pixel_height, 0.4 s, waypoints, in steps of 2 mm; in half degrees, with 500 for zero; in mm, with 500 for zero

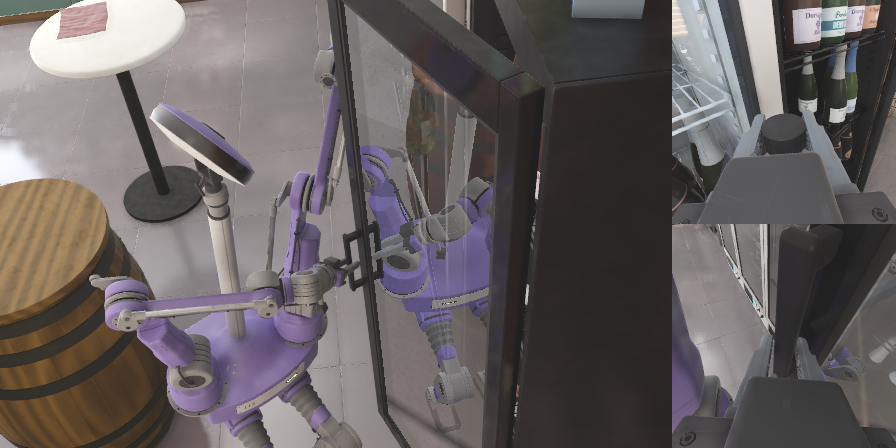R -123 1516 1424, 40 51 76, 88 0 -47, 24. L 95 1069 1579, 77 14 -62, -62 0 -78, 39. Camera 2464, -7 69 72, 99 11 0

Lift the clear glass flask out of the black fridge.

R380250474500517499477 L422080698500500500491
